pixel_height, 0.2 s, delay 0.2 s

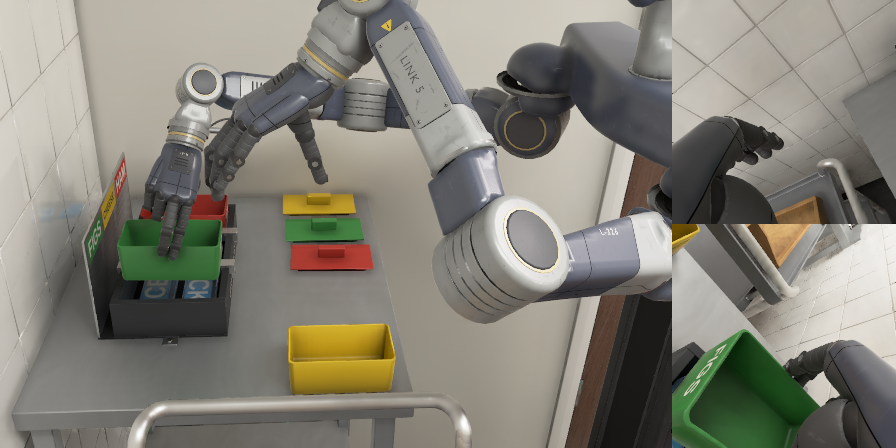R -247 590 1012, -29 96 -2, 7 0 -100, 84, tips 15 -2 125, 23 99 126, 6 96 125, -10 42 56, -22 41 51. L -68 365 755, 0 100 0, 98 0 20, 96, tips 15 12 123, 21 -106 124, 4 -106 125, -13 -107 122, -28 -104 102. Base. Camera 754, 1 49 87, 100 -2 0

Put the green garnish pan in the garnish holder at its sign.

R167241149500500501485t500515501i500496501m499488499r500500500l500500500 L269177389500500500500 B500500500
